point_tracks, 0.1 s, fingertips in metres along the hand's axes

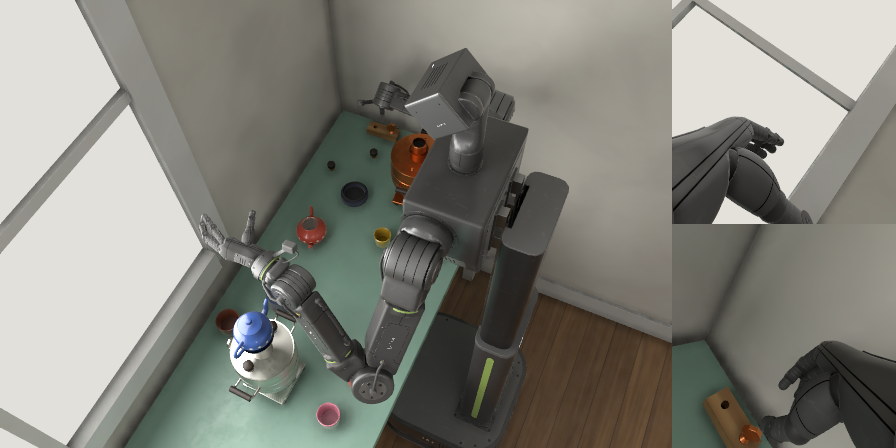R 150 -377 2109, 4 46 89, 9 -89 45, 19, tips 13 17 105, 13 62 106, 5 36 63, -8 34 56, -17 33 50. L -220 -14 1352, -27 -81 52, 94 -11 32, 81, tips 13 10 103, 18 -89 104, 3 -90 105, -11 -90 102, -24 -88 86. Base. Camera 1748, -9 -53 -84
0: (382.8, 81.3, 2.003)
1: (381.3, 110.5, 2.100)
2: (382.0, 100.7, 2.118)
3 thumb: (0.013, 0.017, 0.105)
4 index: (0.013, 0.062, 0.106)
5 middle: (0.005, 0.036, 0.063)
6 ring: (-0.008, 0.034, 0.056)
7 little: (-0.017, 0.033, 0.050)
10: (239.2, 265.2, 1.289)
11: (251.9, 213.5, 1.368)
12: (203.3, 218.7, 1.336)
13 thumb: (0.013, 0.010, 0.103)
14 index: (0.018, -0.089, 0.104)
15 middle: (0.003, -0.090, 0.105)
16 ring: (-0.011, -0.090, 0.102)
17 little: (-0.024, -0.088, 0.086)
base: (0.000, 0.000, 0.000)

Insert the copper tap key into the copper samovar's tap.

0: (390.3, 88.0, 2.033)
1: (388.6, 116.3, 2.131)
2: (390.5, 106.6, 2.149)
3 thumb: (0.012, 0.017, 0.105)
5 middle: (0.005, 0.037, 0.063)
7 little: (-0.018, 0.033, 0.049)
10: (239.4, 265.0, 1.289)
11: (252.0, 213.4, 1.368)
12: (203.4, 218.5, 1.336)
